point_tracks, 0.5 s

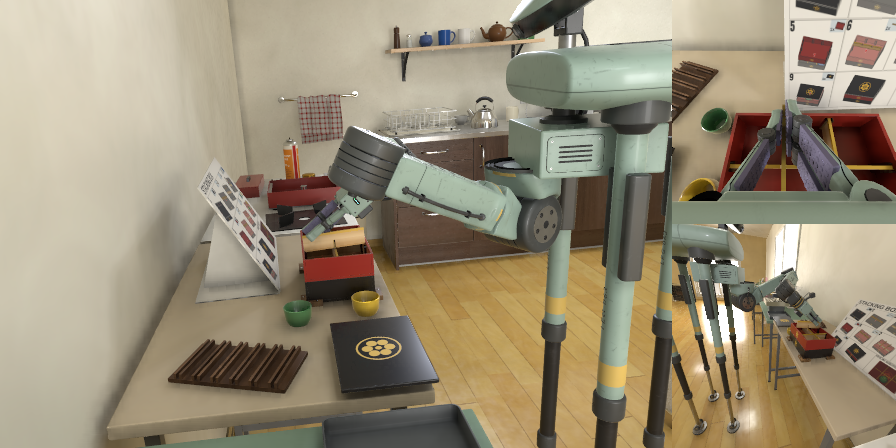R -50 21 1196, -74 67 11, -10 -27 96, 3. Base. Camera 1290, -7 -96 -28
0: (352.7, 196.0, 1.182)
1: (313.0, 233.7, 1.185)
2: (312.4, 230.8, 1.207)
base: (0.000, 0.000, 0.000)

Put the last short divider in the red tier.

0: (356.2, 207.1, 1.189)
1: (315.1, 242.6, 1.193)
2: (314.7, 239.9, 1.212)
